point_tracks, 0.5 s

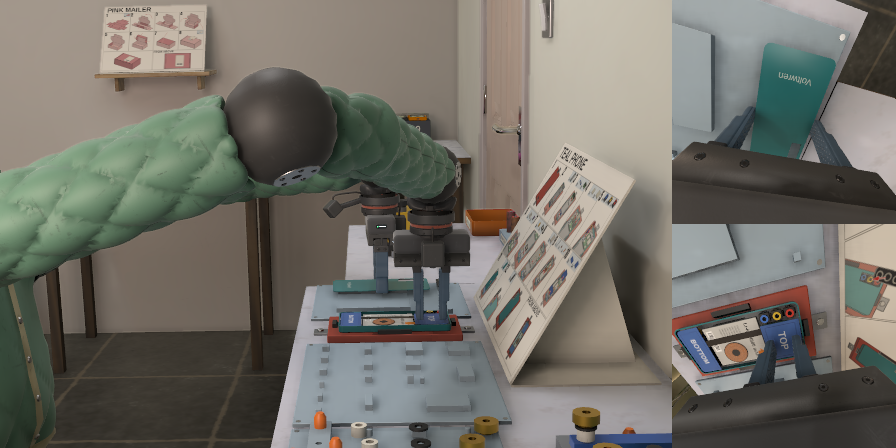R 143 130 1495, 2 98 19, 100 -1 -3, 23. L 79 98 1747, 2 98 19, -1 -19 98, 77. Camera 1269, -3 -98 -19
0: (430.2, 231.5, 1.472)
1: (415.9, 309.8, 1.495)
2: (444.7, 309.5, 1.494)
10: (378.7, 211.7, 1.724)
11: (378.4, 272.3, 1.794)
12: (381.3, 285.8, 1.699)

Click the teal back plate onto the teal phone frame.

0: (429.9, 239.2, 1.475)
1: (415.6, 317.3, 1.498)
2: (444.4, 316.9, 1.497)
10: (378.5, 211.5, 1.724)
11: (378.3, 272.3, 1.793)
12: (381.1, 285.4, 1.699)
